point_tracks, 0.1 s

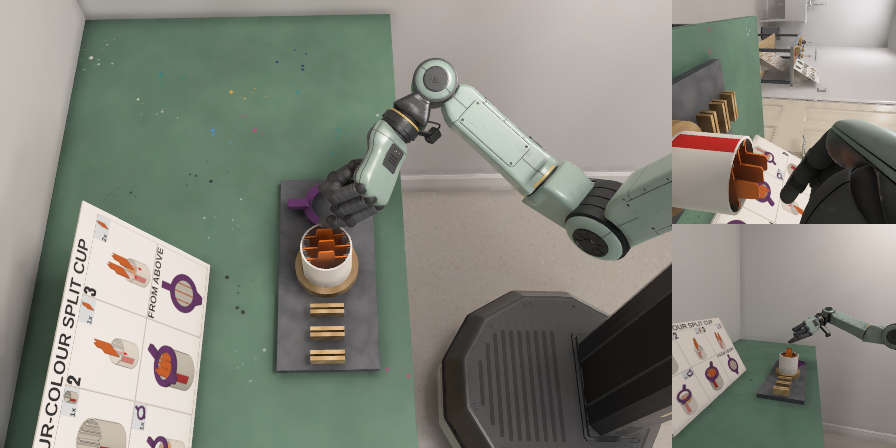R -14 -36 1134, -81 34 47, 3 83 -56, 29, tips 20 23 148, 20 90 150, 8 54 86, -13 48 79. Camera 1181, -1 -43 -90
0: (387.1, 174.9, 1.077)
1: (326.4, 190.1, 1.147)
2: (327.0, 214.0, 1.120)
3: (0.020, 0.023, 0.148)
4: (0.020, 0.090, 0.150)
5: (0.008, 0.054, 0.086)
6: (-0.013, 0.048, 0.079)

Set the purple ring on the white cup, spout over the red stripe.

0: (369.3, 155.5, 1.094)
1: (310.8, 169.6, 1.166)
2: (311.3, 193.9, 1.141)
3: (0.020, 0.022, 0.148)
4: (0.020, 0.089, 0.150)
5: (0.008, 0.053, 0.087)
6: (-0.013, 0.049, 0.079)
